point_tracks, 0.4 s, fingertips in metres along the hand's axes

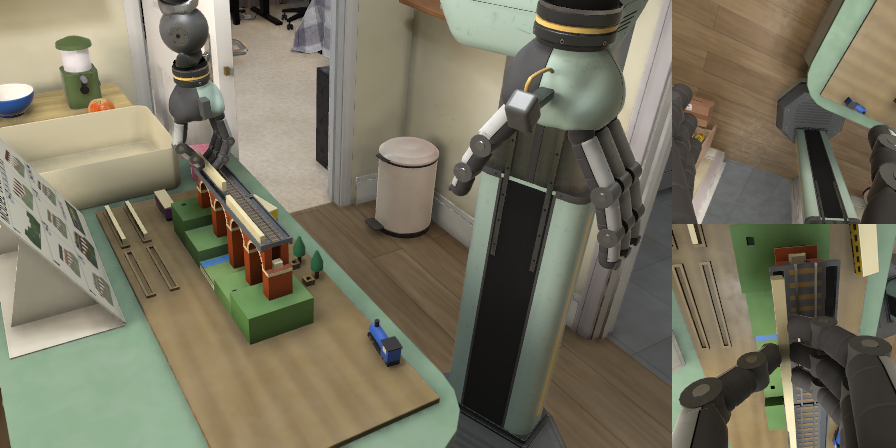R -234 -115 1169, 3 83 55, 87 -30 40, 2, tips 0 -10 145, 23 10 146, 0 10 147, -23 10 146. L 175 -14 570, -2 85 53, -76 -35 54, 126, tips 0 76 145, 23 -74 147, 0 -74 147, -23 -74 147. Base. Camera 729, 2 -85 -53
0: (193.9, 95.3, 1.103)
1: (198.3, 160.2, 1.165)
2: (209.9, 157.0, 1.173)
3 thumb: (0.000, -0.010, 0.145)
4 index: (0.023, 0.010, 0.146)
5 middle: (0.000, 0.010, 0.147)
6 ring: (-0.023, 0.010, 0.146)
10: (564.4, 72.7, 0.507)
11: (463.2, 179.6, 0.610)
12: (619.8, 237.1, 0.531)
13 thumb: (0.000, 0.076, 0.145)
14 index: (0.023, -0.074, 0.147)
15 middle: (0.000, -0.074, 0.147)
16 ring: (-0.023, -0.074, 0.147)
base: (0.000, 0.000, 0.000)

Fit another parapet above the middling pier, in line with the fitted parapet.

0: (195.0, 100.5, 1.108)
1: (200.0, 164.7, 1.170)
2: (210.6, 161.7, 1.178)
3 thumb: (0.000, 0.010, 0.134)
4 index: (0.023, 0.000, 0.143)
5 middle: (0.000, -0.003, 0.142)
6 ring: (-0.023, 0.000, 0.143)
10: (564.1, 73.2, 0.506)
11: (462.8, 180.0, 0.609)
12: (619.3, 237.7, 0.530)
